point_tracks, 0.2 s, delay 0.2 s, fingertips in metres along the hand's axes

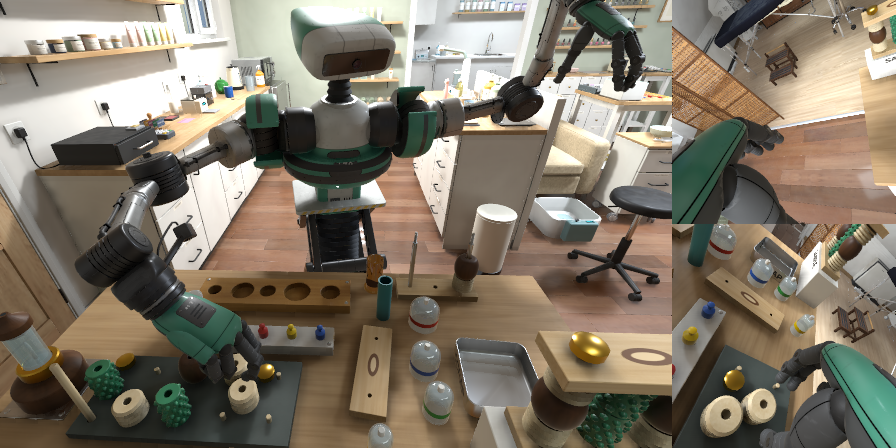R -161 209 489, 1 86 51, 97 11 -21, 50, tips 15 14 124, 24 79 126, 6 79 125, -10 40 67, -22 39 60. L 498 -282 645, 2 86 51, -45 -45 77, 96, tips 15 12 123, 21 -106 124, 4 -106 125, -13 -107 122, -28 -104 102. Base. Camera 530, -2 -86 -51
0: (210.8, 304.0, 0.427)
1: (206.6, 358.3, 0.496)
2: (248.9, 367.5, 0.482)
3 thumb: (0.015, 0.014, 0.124)
4 index: (0.024, 0.079, 0.126)
5 middle: (0.006, 0.079, 0.125)
6 ring: (-0.010, 0.040, 0.067)
7 little: (-0.022, 0.039, 0.060)
10: (612.5, 6.9, 0.583)
11: (558.7, 76.7, 0.690)
12: (620.6, 83.2, 0.600)
13 thumb: (0.015, 0.012, 0.123)
14 index: (0.021, -0.106, 0.124)
15 middle: (0.004, -0.106, 0.125)
16 ring: (-0.013, -0.107, 0.122)
17 little: (-0.028, -0.104, 0.102)
base: (0.000, 0.000, 0.000)

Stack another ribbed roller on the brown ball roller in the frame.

0: (219.9, 317.6, 0.435)
1: (214.5, 369.2, 0.504)
2: (256.2, 378.6, 0.489)
4 index: (0.024, 0.079, 0.125)
6 ring: (-0.010, 0.041, 0.066)
7 little: (-0.021, 0.039, 0.060)
10: (612.6, 6.9, 0.583)
11: (558.8, 76.7, 0.690)
12: (620.7, 83.3, 0.600)
